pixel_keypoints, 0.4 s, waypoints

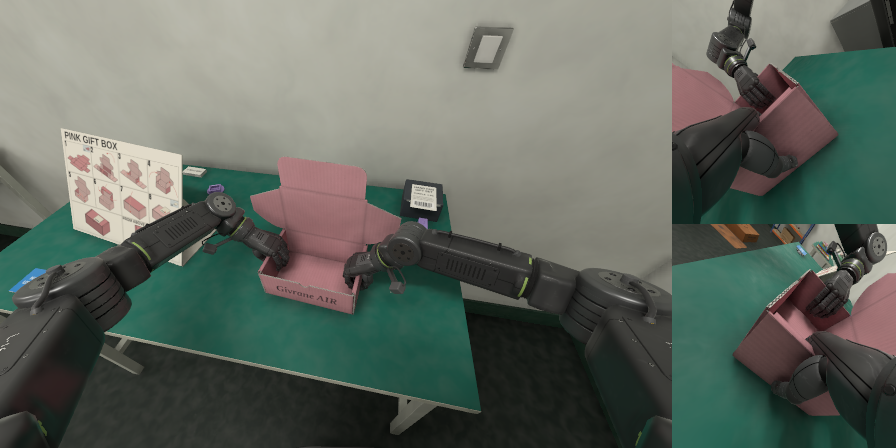R 53 154 653, 4 71 71, -96 -17 22, 6, tips 12 29 104, 17 47 105, 3 47 105, -11 48 102, -24 60 92. L -158 111 690, 18 72 67, -95 -6 32, 6, tips 13 -30 104, 17 -47 104, 4 -49 103, -11 -48 102, -24 -52 92. Base. Camera 602, 0 -70 -71

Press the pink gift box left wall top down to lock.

R521547500524594502517590499t501508497i500497499m501494497r500498499l500500500 L422519516437565511443566515t502477490i500509496m500500500r500501499l501501499 B500500500
